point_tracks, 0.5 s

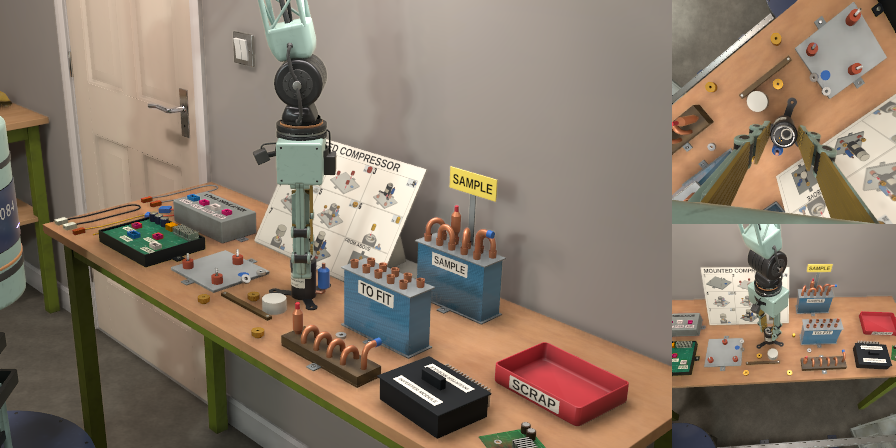R -61 65 1748, 0 94 35, 5 -35 93, 53. Base. Camera 1458, 0 -94 -35
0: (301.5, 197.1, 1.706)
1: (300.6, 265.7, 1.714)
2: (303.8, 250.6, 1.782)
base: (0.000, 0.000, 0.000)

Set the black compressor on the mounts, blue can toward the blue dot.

0: (300.8, 188.1, 1.700)
1: (300.1, 256.1, 1.713)
2: (303.0, 243.0, 1.773)
